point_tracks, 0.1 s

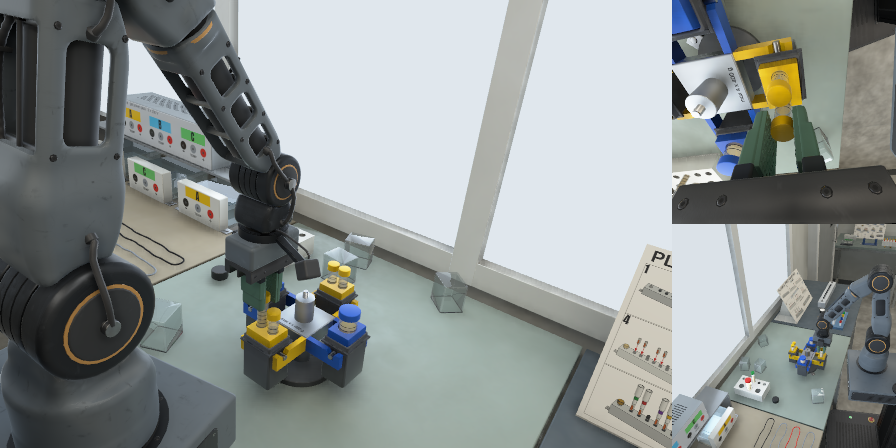R -110 104 725, -9 90 43, -60 30 -74, 19. Base. Camera 591, 9 -90 -43
0: (262.8, 220.6, 0.673)
1: (269.7, 288.3, 0.739)
2: (250.7, 299.0, 0.710)
base: (0.000, 0.000, 0.000)

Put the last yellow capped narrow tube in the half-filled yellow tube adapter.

0: (262.3, 230.4, 0.679)
1: (267.2, 297.8, 0.742)
2: (252.7, 306.3, 0.720)
